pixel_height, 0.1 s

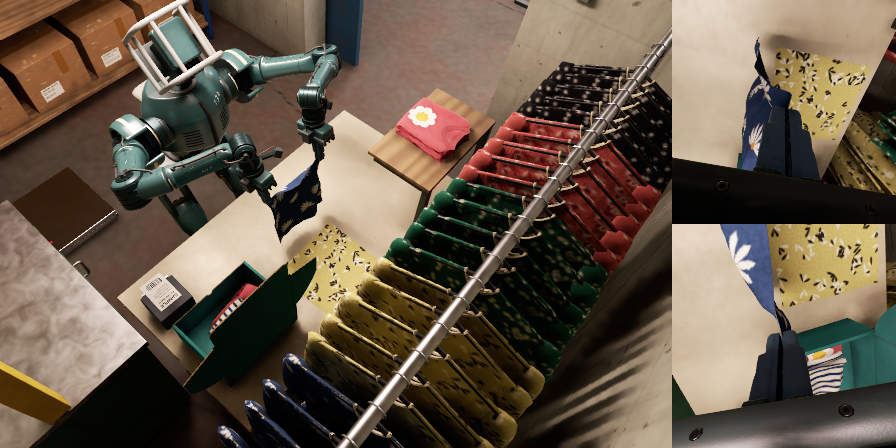R -170 1181 836, 22 97 -9, 73 -22 -65, 2. L -19 1181 1005, 12 97 -19, 74 -22 -64, 2. Base. Camera 1501, 2 84 54, 100 -3 0

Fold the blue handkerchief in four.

R269206305497500499499 L323160305499500497498
